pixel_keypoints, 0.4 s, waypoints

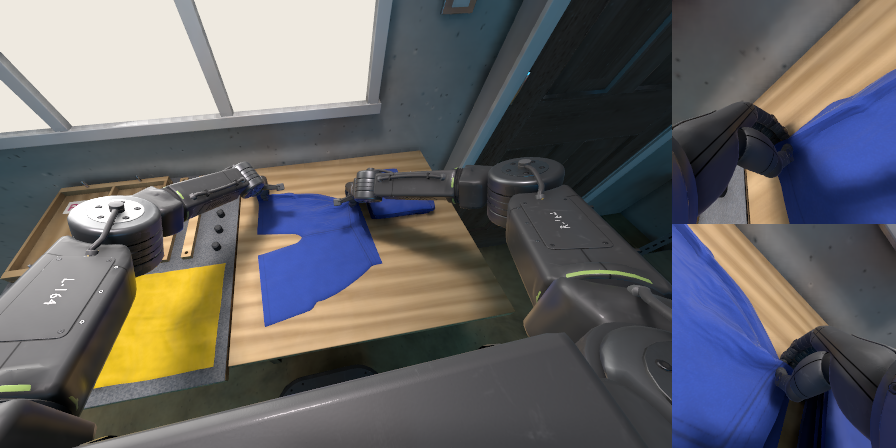R 49 -62 777, 0 58 81, -20 -80 57, 1, tips 15 41 97, 17 53 103, 4 56 103, -10 58 102, -23 60 92. L -229 -83 794, 0 58 81, 20 80 -57, 1, tips 15 -40 98, 18 -53 103, 3 -56 103, -10 -58 102, -24 -60 92. Base. Head -11 54. Camera 606, 0 -59 -81

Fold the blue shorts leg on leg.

R517431499515474503514470496t499498502i500494500m500496501r500492500l500492500 L420422498430465501430461494t499501502i499505500m500504501r500508500l501508500 B500500500
